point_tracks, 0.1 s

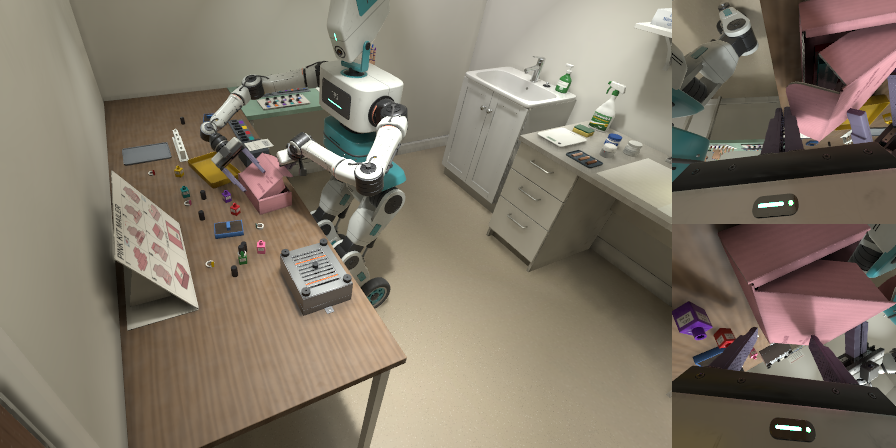R -324 -172 1523, 68 73 -4, 73 -68 -9, 95. L -193 -233 1577, -29 16 94, -89 33 -32, 3. Base. Camera 953, 5 -77 -64
0: (231.1, 156.4, 1.528)
1: (241.4, 188.9, 1.528)
2: (262.2, 168.5, 1.518)
10: (292.6, 155.6, 1.464)
11: (284.5, 166.1, 1.574)
12: (289.8, 164.4, 1.581)
base: (0.000, 0.000, 0.000)

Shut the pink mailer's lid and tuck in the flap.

0: (231.2, 156.7, 1.528)
1: (241.5, 189.2, 1.529)
2: (262.3, 168.9, 1.519)
10: (290.1, 159.4, 1.469)
11: (280.4, 169.7, 1.576)
12: (286.7, 168.2, 1.586)
